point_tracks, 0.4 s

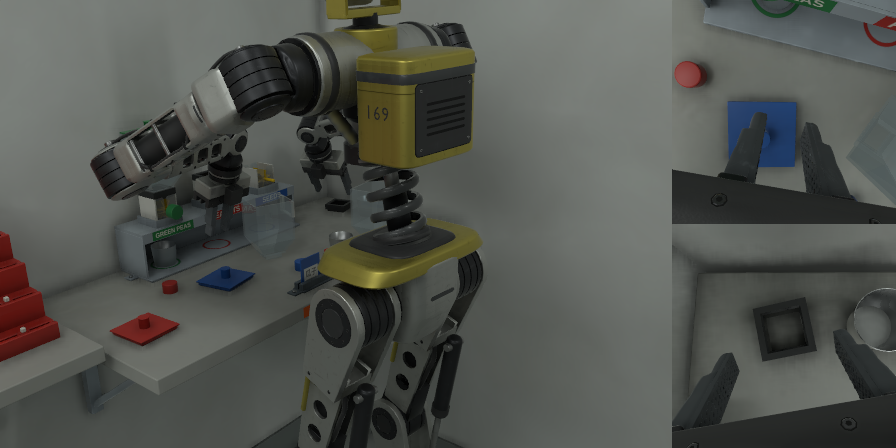R -7 -97 1958, 27 67 69, 89 11 -44, 82. L -251 7 1548, -18 85 49, 65 -27 71, 30. Base. Camera 610, -4 -95 -32
0: (319.8, 154.1, 1.875)
1: (315.6, 185.4, 1.980)
2: (349.4, 188.7, 1.935)
10: (222.8, 176.2, 1.489)
11: (225.8, 222.9, 1.566)
12: (207.6, 229.3, 1.530)
base: (0.000, 0.000, 0.000)

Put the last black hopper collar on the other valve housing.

0: (324.6, 166.1, 1.903)
1: (320.0, 196.1, 2.009)
2: (353.4, 199.9, 1.964)
10: (222.8, 176.2, 1.489)
11: (225.8, 222.9, 1.566)
12: (207.6, 229.4, 1.530)
